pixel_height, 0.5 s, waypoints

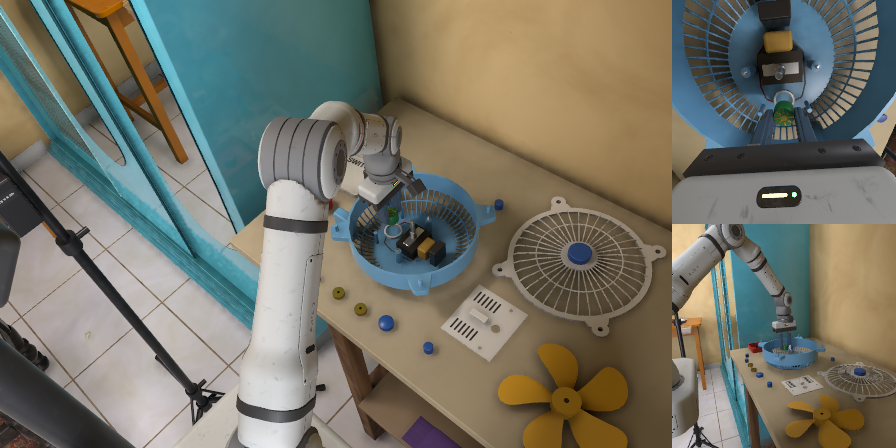R -49 1020 821, 0 100 1, -68 1 -73, 29. Camera 1095, -12 78 61, 99 16 0

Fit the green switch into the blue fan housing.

R391223032500498500471
